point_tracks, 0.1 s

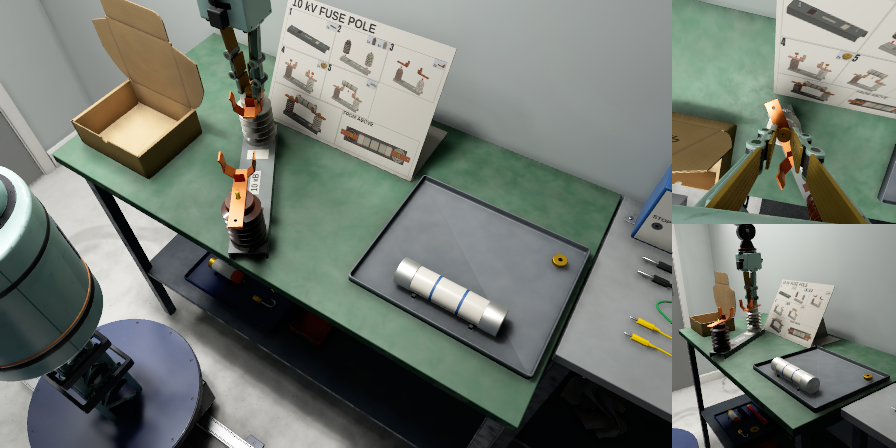R -188 -306 1166, 3 61 80, 87 38 -32, 26. Base. Camera 918, -3 -60 -80
0: (239.4, 34.2, 1.070)
1: (240.3, 79.9, 1.173)
2: (257.6, 86.1, 1.158)
base: (0.000, 0.000, 0.000)

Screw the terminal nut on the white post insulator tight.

0: (238.7, 34.4, 1.070)
1: (242.7, 80.2, 1.172)
2: (253.9, 86.2, 1.158)
